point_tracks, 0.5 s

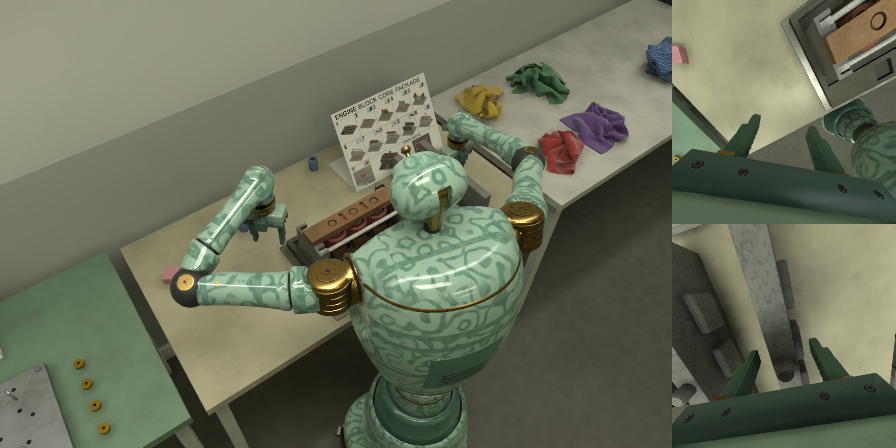R 408 -186 1873, 4 65 76, 84 -43 33, 68. L -181 38 1445, 4 65 76, 98 11 -14, 64. Base. Camera 2221, -4 -65 -76
0: (455.8, 143.8, 1.782)
1: (441.6, 175.0, 1.859)
2: (460.8, 165.0, 1.888)
10: (262.0, 206.9, 1.354)
11: (283.1, 238.7, 1.439)
12: (253.3, 235.0, 1.451)
base: (0.000, 0.000, 0.000)

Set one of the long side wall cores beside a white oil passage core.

0: (455.8, 145.6, 1.787)
1: (445.9, 174.3, 1.871)
2: (456.4, 168.8, 1.886)
10: (262.0, 207.0, 1.354)
11: (283.1, 238.7, 1.438)
12: (253.3, 235.1, 1.450)
